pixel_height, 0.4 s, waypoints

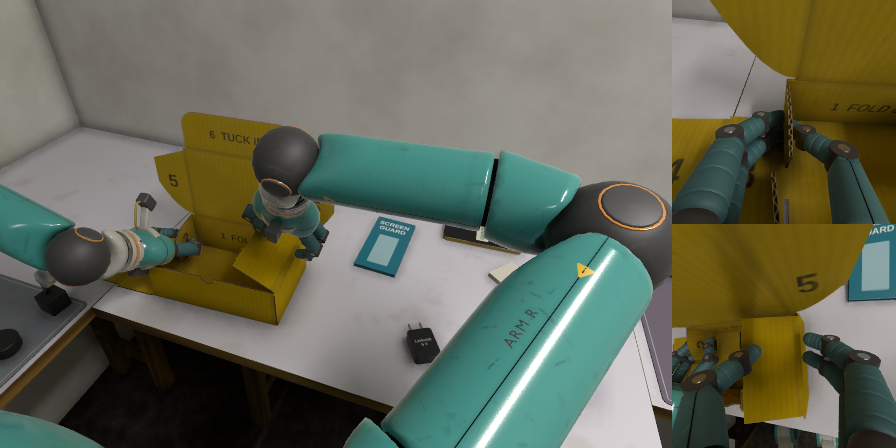R -67 432 508, -9 87 49, 93 25 -27, 46, tips 0 -34 145, 12 29 147, -12 29 147. L -255 508 584, 25 56 79, 96 -2 -29, 0, tips 0 9 144, 12 -5 146, -12 -5 146. Base. Camera 537, 1 62 78, 100 -2 0

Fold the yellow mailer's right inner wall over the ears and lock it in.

R292247088512502520507t500495500i500502500m500502500 L185247015505499500501t500478488i500516491m500519490 B500500500
